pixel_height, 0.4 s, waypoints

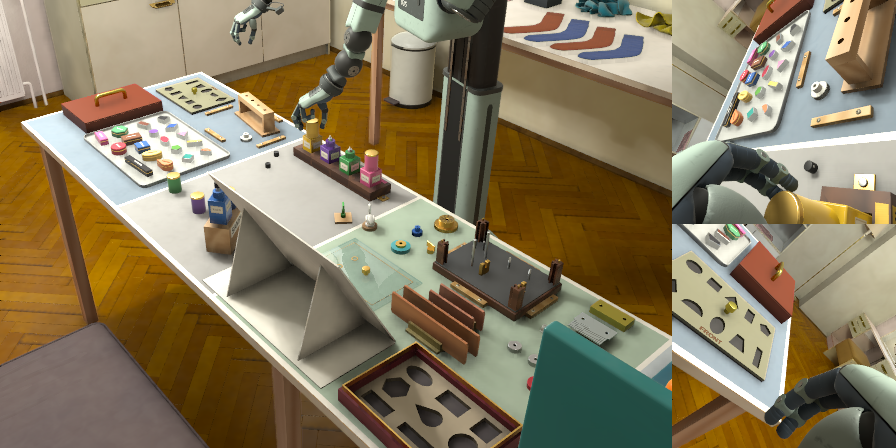R -302 826 2327, -9 100 -2, -93 -9 -34, 24, tips 12 21 105, 20 57 106, 5 58 106, -8 34 55. L -64 847 1740, 0 100 -1, 100 0 1, 43, tips 13 -11 104, 20 -66 105, 5 -67 105, -9 -36 50. Base. Camera 942, 0 56 83, 100 0 0

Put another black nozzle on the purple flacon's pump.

R244040116500500500499t500500500m500500500r500500500 L311121104500500500501t500500500i500499500m501500500r500501505 B500499500
